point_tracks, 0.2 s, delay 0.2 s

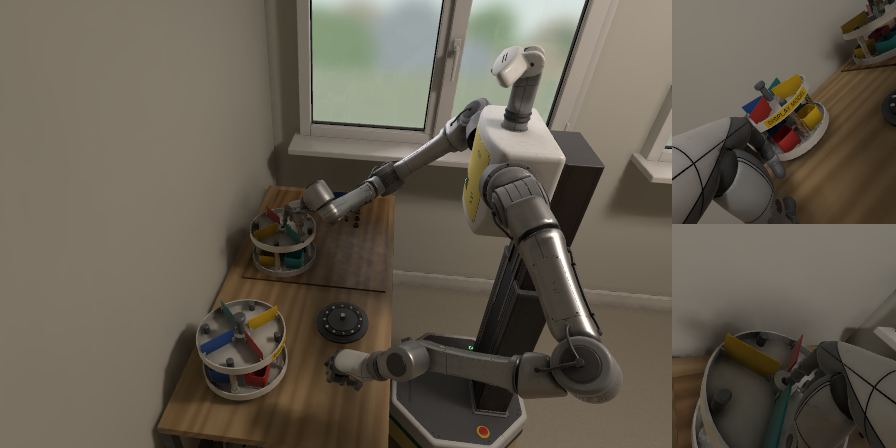R -153 24 1573, -13 82 55, -55 -52 65, 66, tips 9 -5 134, 16 106 136, 7 48 68, -11 46 60. L 15 392 1122, -22 74 64, 90 41 -17, 12, tips 16 -31 122, 18 -72 124, 7 -47 80, -11 -43 71. Base. Camera 1129, 2 -80 -59
0: (294.0, 200.6, 1.506)
1: (297.6, 236.3, 1.545)
2: (285.5, 223.3, 1.601)
3: (0.009, -0.005, 0.134)
4: (0.016, 0.106, 0.136)
5: (0.007, 0.048, 0.068)
6: (-0.011, 0.046, 0.060)
10: (352.4, 352.8, 1.045)
11: (346.6, 382.2, 1.119)
12: (335.1, 376.1, 1.125)
13: (0.016, -0.031, 0.122)
14: (0.018, -0.072, 0.124)
15: (0.007, -0.047, 0.080)
16: (-0.011, -0.043, 0.071)
base: (0.000, 0.000, 0.000)

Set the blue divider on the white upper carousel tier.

0: (294.0, 200.6, 1.507)
1: (298.0, 236.8, 1.543)
2: (285.0, 222.8, 1.603)
3: (0.009, -0.010, 0.133)
4: (0.016, 0.112, 0.134)
5: (0.007, 0.047, 0.079)
6: (-0.011, 0.043, 0.070)
10: (352.4, 352.7, 1.045)
11: (346.5, 382.0, 1.120)
12: (335.2, 376.1, 1.125)
13: (0.016, -0.030, 0.122)
15: (0.006, -0.048, 0.080)
